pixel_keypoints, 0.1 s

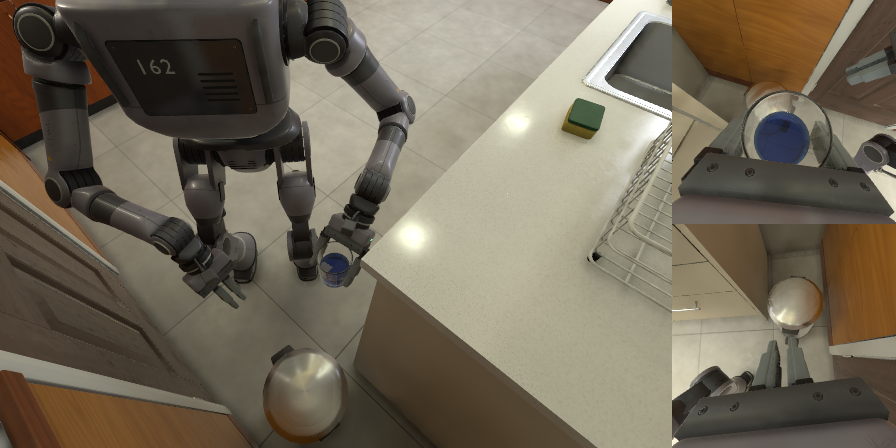R -233 175 762, 43 72 54, -58 68 -44, 14. L -9 104 739, -41 87 29, -82 -49 30, 82. Camera 1427, 1 -54 -84

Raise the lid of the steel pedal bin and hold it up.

R367560500 L517498499479550497511583501
